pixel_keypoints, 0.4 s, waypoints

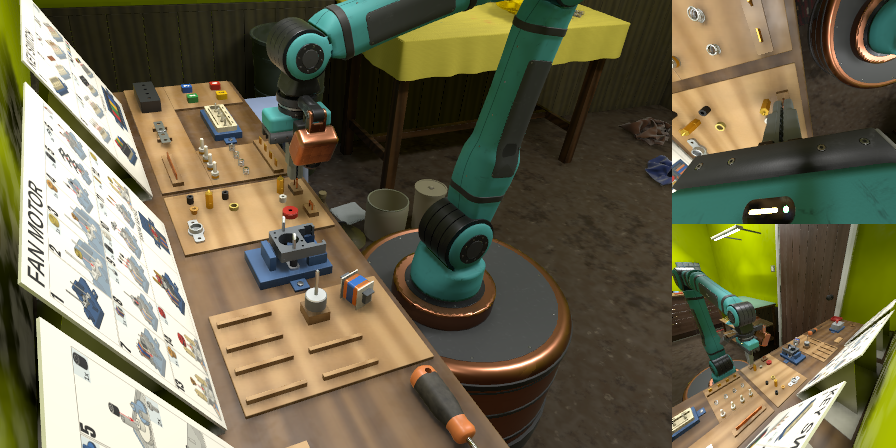R -74 -96 1047, -6 82 57, 91 -19 37, 2. Camera 565, 7 -82 -57

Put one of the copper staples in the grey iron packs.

R462294427456394433465392431
